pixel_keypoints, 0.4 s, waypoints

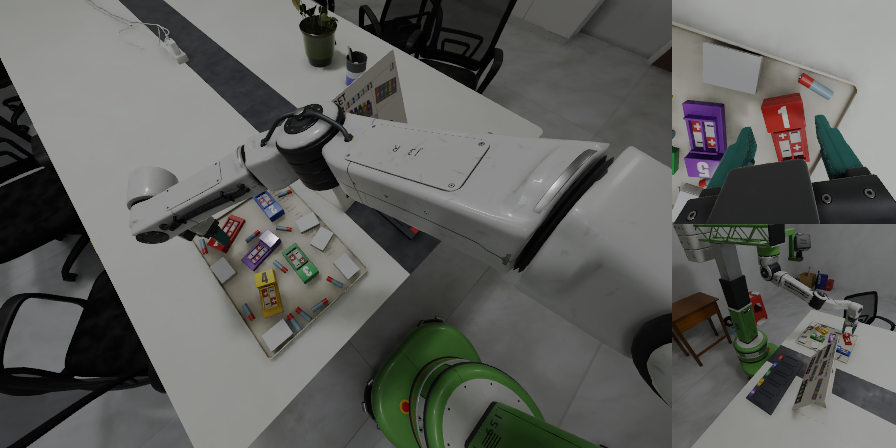R -346 33 629, 0 42 91, -94 -32 15, 68. Base. Head -42 65. Camera 657, 0 -42 -91

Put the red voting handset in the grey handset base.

R361500573396532562372518561 B500500500 E500499
